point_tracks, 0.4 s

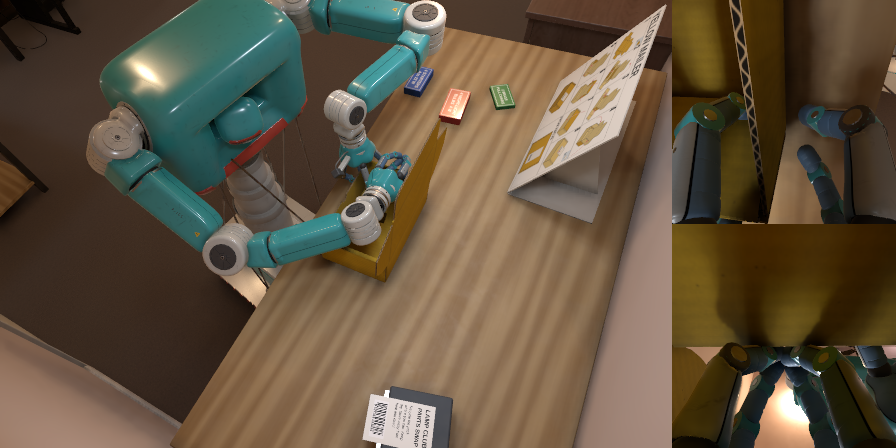R 149 -144 1072, 46 -67 58, -65 -70 -29, 6, tips 0 -9 123, 5 0 122, 0 10 124, -9 0 123. L 70 -115 1150, 24 58 78, -94 35 2, 43, tips 0 24 123, 31 0 124, 0 -32 123, -25 0 123. Base. Camera 939, -12 -54 -83
0: (378.9, 193.0, 1.002)
1: (403.5, 164.2, 1.076)
2: (396.5, 155.7, 1.068)
3: (0.000, -0.009, 0.123)
4: (0.005, 0.000, 0.122)
5: (0.000, 0.010, 0.124)
6: (-0.009, 0.000, 0.123)
10: (353.4, 140.9, 1.057)
11: (351.4, 180.5, 1.151)
12: (375.4, 171.5, 1.150)
13: (0.000, 0.024, 0.123)
14: (0.031, 0.000, 0.124)
15: (0.000, -0.032, 0.123)
16: (-0.025, 0.000, 0.123)
base: (0.000, 0.000, 0.000)

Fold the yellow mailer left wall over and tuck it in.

0: (379.6, 195.9, 1.009)
1: (404.0, 167.1, 1.083)
2: (397.5, 159.1, 1.076)
4: (0.016, 0.000, 0.126)
5: (0.000, 0.009, 0.123)
10: (353.9, 141.2, 1.057)
11: (360.0, 177.7, 1.151)
12: (367.6, 174.9, 1.150)
13: (0.000, 0.002, 0.112)
14: (-0.003, 0.000, 0.107)
15: (0.000, 0.001, 0.107)
16: (0.006, 0.000, 0.106)
